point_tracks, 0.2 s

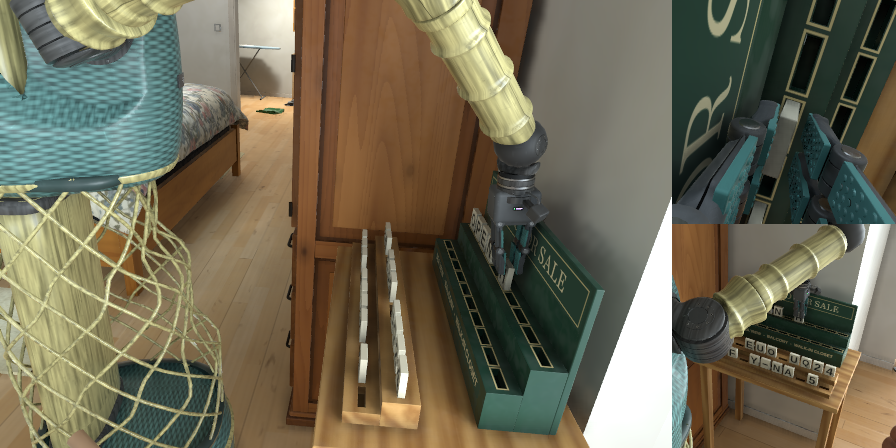R 331 70 889, 5 92 39, -100 2 8, 20. Base. Camera 581, 6 -91 -40
0: (512.6, 200.9, 0.842)
1: (517.2, 259.0, 0.887)
2: (496.0, 259.3, 0.891)
base: (0.000, 0.000, 0.000)

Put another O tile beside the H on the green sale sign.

0: (512.4, 191.8, 0.835)
1: (517.0, 250.8, 0.881)
2: (495.7, 251.2, 0.884)
